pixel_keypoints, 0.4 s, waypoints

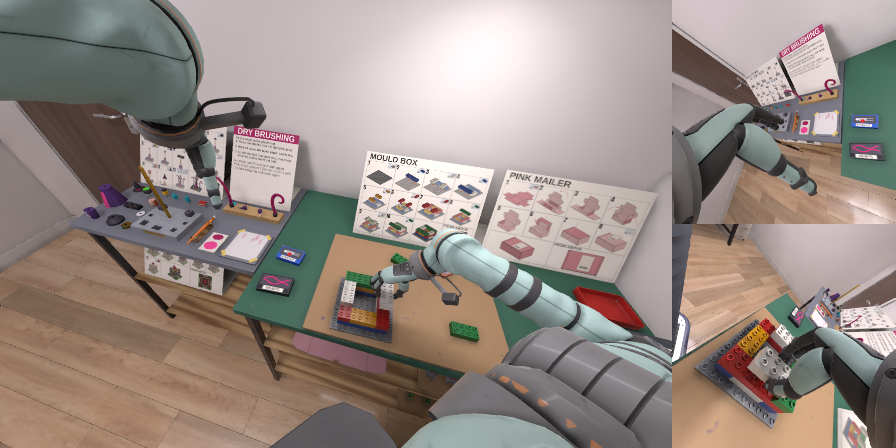R 127 175 560, -5 74 67, -98 -17 12, 27, tips 13 19 104, 17 58 105, 3 59 105. L -197 -61 353, -5 74 67, 52 59 -62, 81, tips 13 10 103, 18 -89 104, 3 -90 105. Base. Camera 599, 5 -74 -67

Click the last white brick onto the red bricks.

R561561507556607508543603504t500510498i500493498m500497499 L343315500 B500500500
